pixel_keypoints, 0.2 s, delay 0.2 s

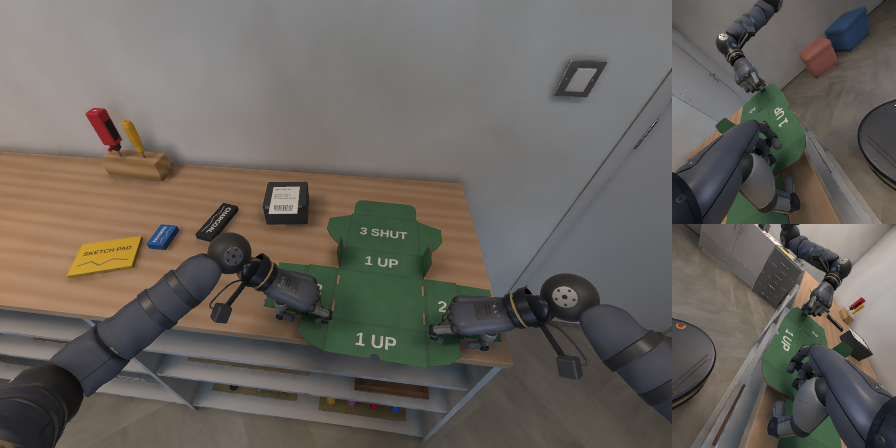R 233 237 600, -12 69 71, -98 -20 3, 28, tips 16 17 107, 16 77 108, 6 43 74, -10 40 66, -21 39 60. L -64 204 634, 12 72 69, -98 -3 20, 28, tips 16 -17 106, 16 -77 108, 6 -44 74, -10 -40 66, -21 -39 60. Base. Camera 622, 0 -71 -71

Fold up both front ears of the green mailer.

R627637528613682523591674525t500500500i500500500m500501500r500500500l500500500 L470604518471649514490651518t500500500i500500500m500500501r500500500l500500501 B500500500
